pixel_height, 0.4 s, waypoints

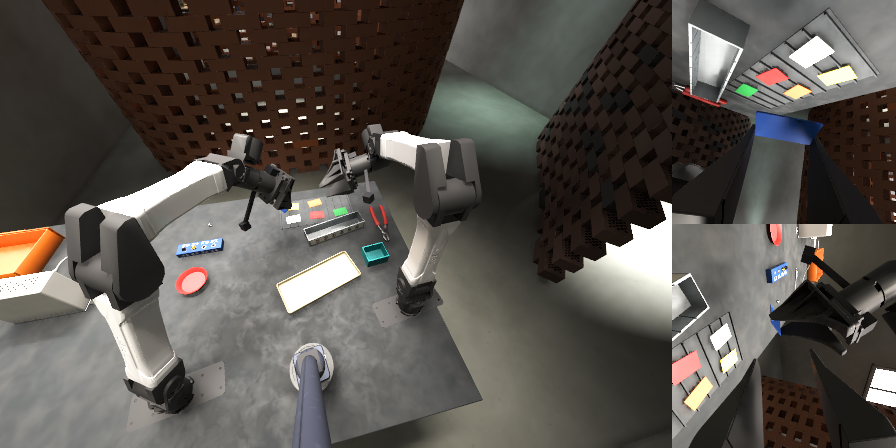R -28 447 501, -93 35 -8, -33 -92 -21, 47. L -167 504 506, 49 72 50, -71 0 70, 51. Camera 641, 0 77 64, 100 0 0

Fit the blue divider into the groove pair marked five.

R308193183501502501499 L284197166508518492499
